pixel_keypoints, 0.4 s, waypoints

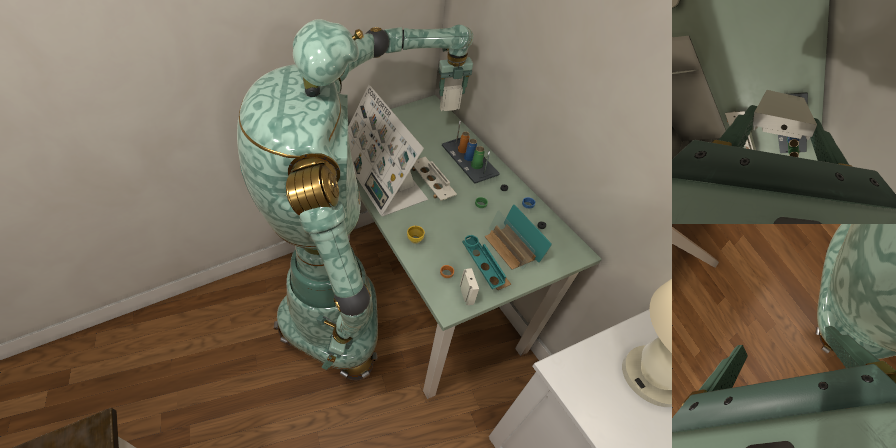R -22 449 1518, -33 64 69, 23 -66 72, 110. L 442 -506 1632, 8 64 77, 99 -10 -2, 72. Base. Camera 1956, -8 -64 -77

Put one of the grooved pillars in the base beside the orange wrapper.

R504664500 L632268482636308488617316479 B499500500
